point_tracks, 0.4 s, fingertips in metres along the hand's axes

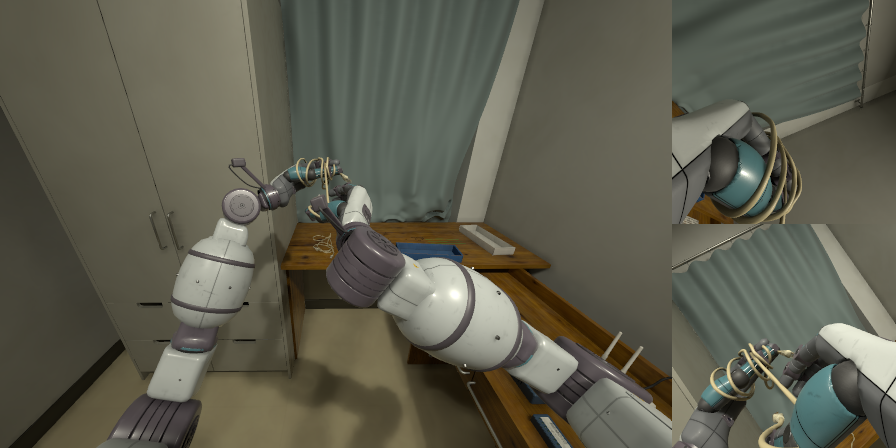R -28 -46 524, -62 -9 78, 68 -56 48, 54, tips 25 23 154, 30 98 154, 6 98 154. L -6 -149 585, 96 -21 -16, -6 41 -91, 0, tips 14 -47 154, 29 -57 153, 7 -60 154. Base. Head 0 23. Camera 769, 0 -92 -39
0: (358.9, 205.0, 0.431)
1: (311.3, 212.1, 0.507)
2: (333.7, 195.5, 0.542)
3 thumb: (0.025, 0.023, 0.154)
4 index: (0.030, 0.098, 0.154)
5 middle: (0.006, 0.098, 0.154)
10: (289.9, 177.0, 0.604)
11: (332.6, 166.5, 0.576)
12: (333.1, 165.2, 0.594)
13 thumb: (0.014, -0.047, 0.154)
14 index: (0.029, -0.057, 0.153)
15 middle: (0.007, -0.060, 0.154)
base: (0.000, 0.000, 0.000)
head: (-0.001, 0.398)

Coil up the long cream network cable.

0: (361.8, 205.2, 0.424)
1: (310.1, 214.7, 0.495)
2: (338.2, 194.0, 0.539)
3 thumb: (0.014, 0.005, 0.151)
5 middle: (0.006, 0.099, 0.154)
10: (290.2, 177.2, 0.602)
11: (333.0, 166.7, 0.574)
12: (333.5, 165.3, 0.592)
13 thumb: (0.024, -0.082, 0.140)
14 index: (0.028, -0.041, 0.145)
15 middle: (0.007, -0.053, 0.149)
